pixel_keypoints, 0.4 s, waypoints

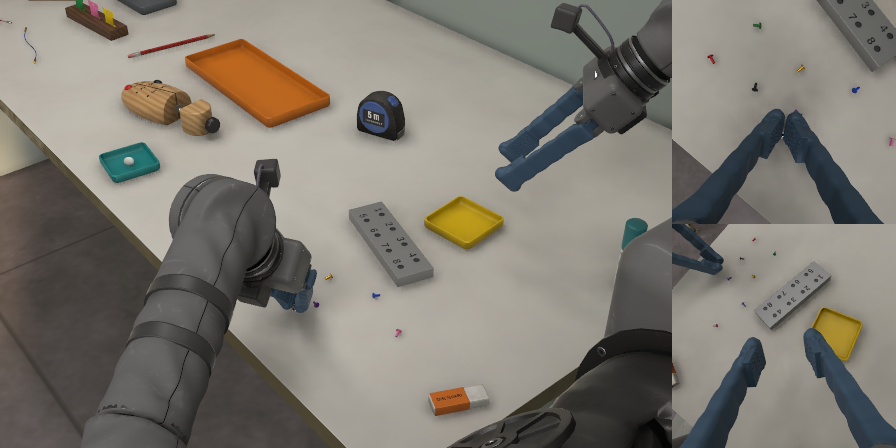R 208 -72 1036, -63 53 57, 21 -59 78, 40. L -48 85 1057, 23 35 91, 93 19 -31, 1. Camera 726, -3 -80 -59

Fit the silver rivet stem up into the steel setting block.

R758314500 L508465558528517556515515553
